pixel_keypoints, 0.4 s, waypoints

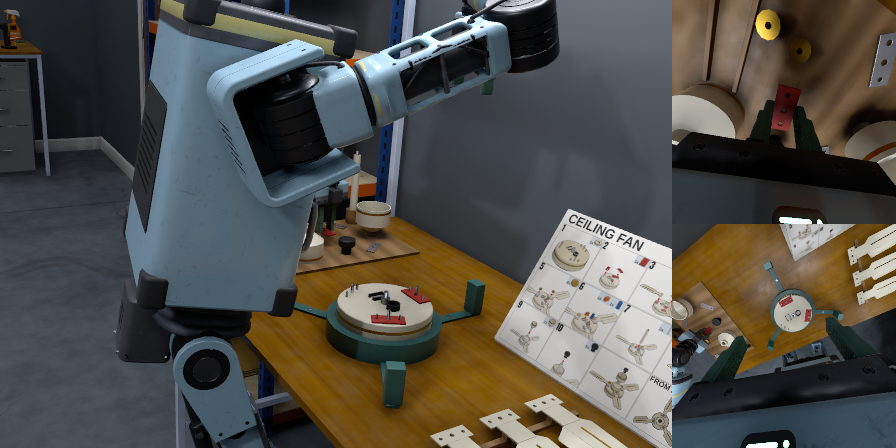R 250 -259 1260, -6 94 34, 27 34 -90, 106. L -30 8 1805, -6 94 33, 75 -17 64, 27. Base. Camera 668, 6 -94 -34

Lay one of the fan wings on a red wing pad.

R641258469625350471641372469 L495425450498493447486494455 B501500500
